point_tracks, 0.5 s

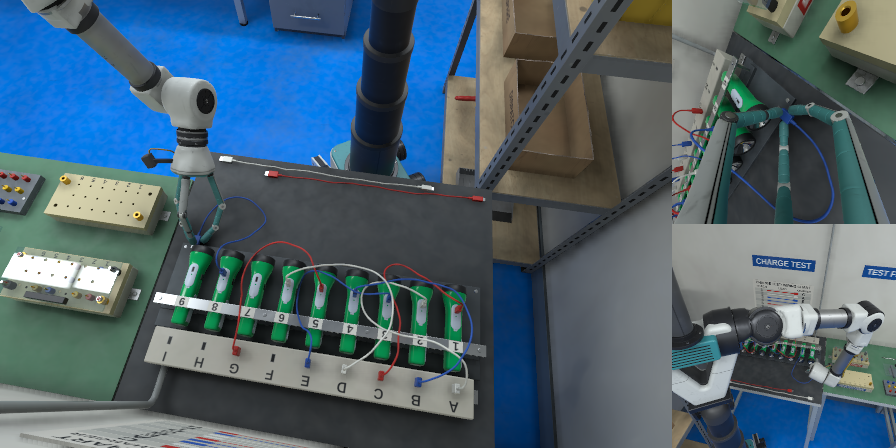R -308 31 840, -9 94 33, 9 -32 94, 14, tips 0 -9 200, 13 7 200, -14 8 200. Base. Camera 1594, 0 -42 -91
0: (192.8, 183.8, 0.800)
1: (190.9, 240.0, 0.824)
2: (197.6, 234.6, 0.856)
3: (0.000, -0.009, 0.200)
4: (0.013, 0.007, 0.200)
5: (-0.014, 0.008, 0.200)
base: (0.000, 0.000, 0.000)

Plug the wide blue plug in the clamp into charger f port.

0: (190.5, 182.4, 0.786)
1: (190.4, 237.7, 0.821)
2: (194.5, 234.2, 0.839)
3: (0.000, -0.002, 0.197)
4: (0.002, 0.001, 0.196)
5: (-0.003, 0.003, 0.196)
